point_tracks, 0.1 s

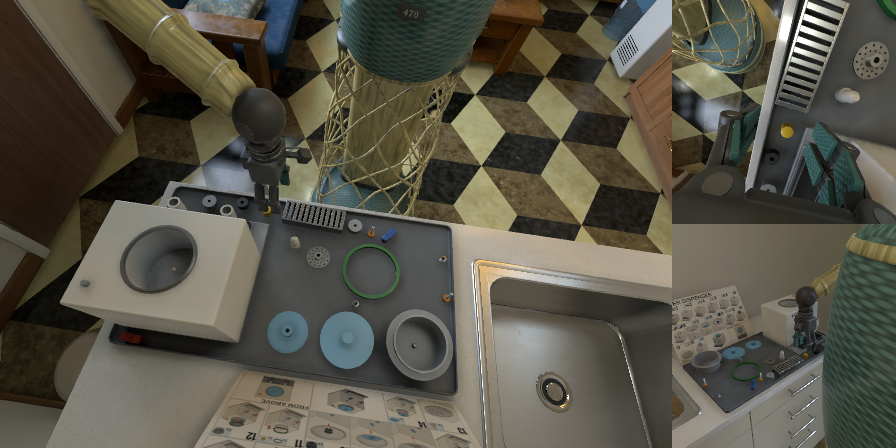R -141 -71 730, -7 46 89, -17 87 -46, 68. Base. Camera 708, 6 -46 -88
0: (266.7, 158.3, 0.624)
1: (278.0, 176.4, 0.750)
2: (268.0, 208.3, 0.710)
base: (0.000, 0.000, 0.000)

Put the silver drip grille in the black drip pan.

0: (291.1, 166.2, 0.627)
1: (298.5, 183.0, 0.754)
2: (289.7, 215.0, 0.713)
